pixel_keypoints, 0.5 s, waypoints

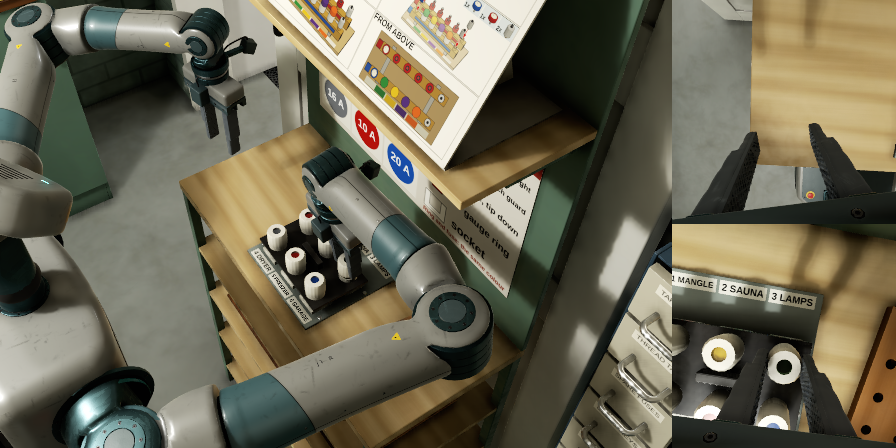R 21 71 1410, 12 57 81, 57 63 -53, 36. L -229 -172 1558, 1 64 77, 71 54 -46, 56. Base. Camera 1202, -1 -64 -77

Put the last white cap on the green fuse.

R503488512518544500503569504 L379305500 B500500500
